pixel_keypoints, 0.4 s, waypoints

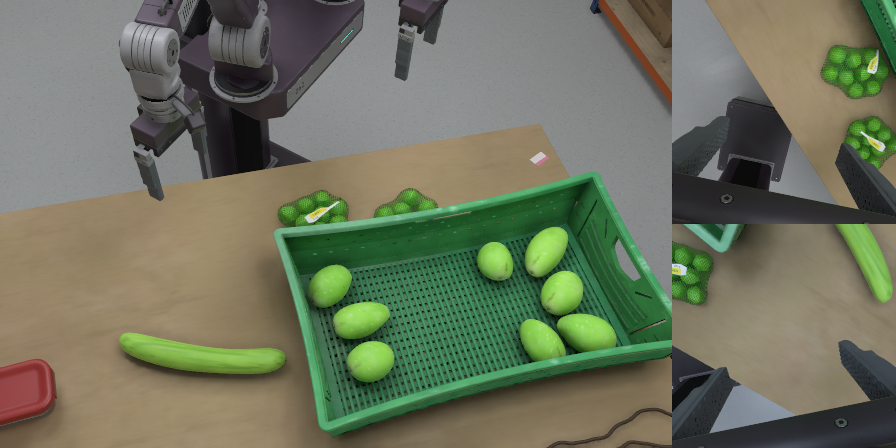R -269 -95 1170, -4 58 82, -50 70 -51, 110. L 154 -325 1310, -4 57 82, -51 69 -50, 110. Camera 1201, 4 -57 -82

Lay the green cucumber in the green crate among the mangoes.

R318471508348521491327575498 L588168500
